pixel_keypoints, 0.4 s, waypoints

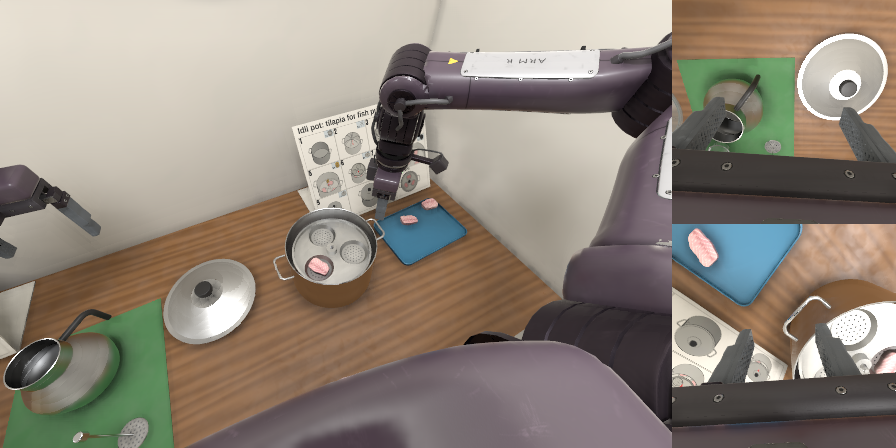R 110 -46 601, 0 62 78, -30 75 -59, 59. L -466 23 415, 0 61 79, 93 -28 22, 110. Base. Camera 623, 0 -62 -79

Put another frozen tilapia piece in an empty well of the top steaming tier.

R571406573569451552551476574 L137439500 B500500500
